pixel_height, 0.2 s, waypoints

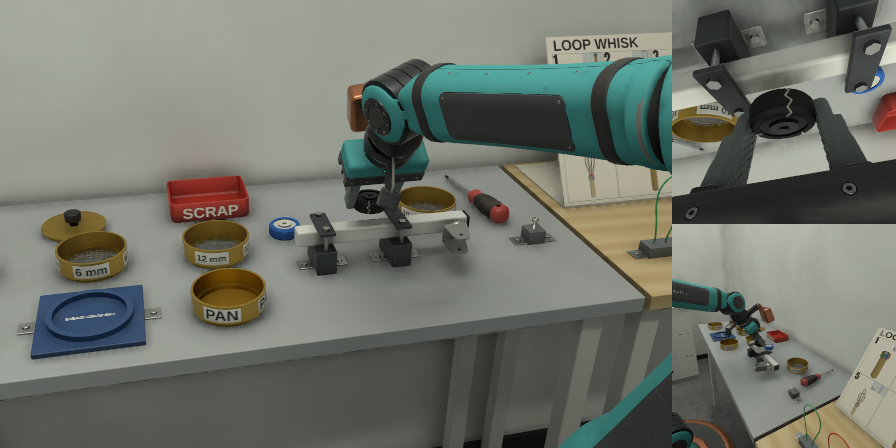R 61 472 999, -13 83 54, -97 1 -25, 48. Camera 576, 1 46 89, 100 -2 0

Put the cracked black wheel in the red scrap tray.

R326186103500500501490
